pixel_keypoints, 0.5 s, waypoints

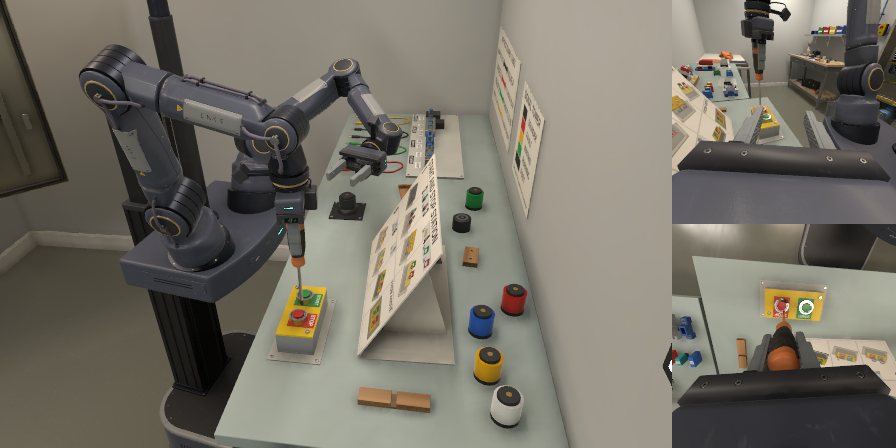R -74 35 959, 5 85 52, 1 -52 85, 32. L 15 -110 1212, -55 52 -65, -83 -26 49, 56. Base. Camera 769, -4 -85 -52

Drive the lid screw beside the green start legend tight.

R452429525462516541454511506 L531397500492425500519435500 B500500500
